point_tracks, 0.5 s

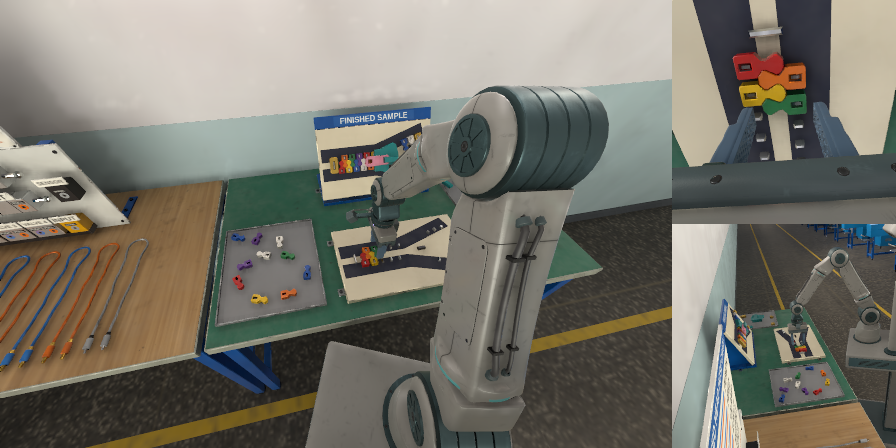R 126 69 749, 0 66 75, -18 -74 65, 53. Base. Head 12 49. Camera 668, 0 -66 -75
0: (381.7, 219.2, 0.659)
1: (379.7, 255.2, 0.726)
2: (372.7, 236.2, 0.773)
base: (0.000, 0.000, 0.000)
head: (0.209, 0.850)

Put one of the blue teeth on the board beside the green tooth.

0: (332.1, 225.3, 0.616)
1: (333.5, 263.1, 0.683)
2: (331.7, 242.1, 0.731)
base: (0.000, 0.000, 0.001)
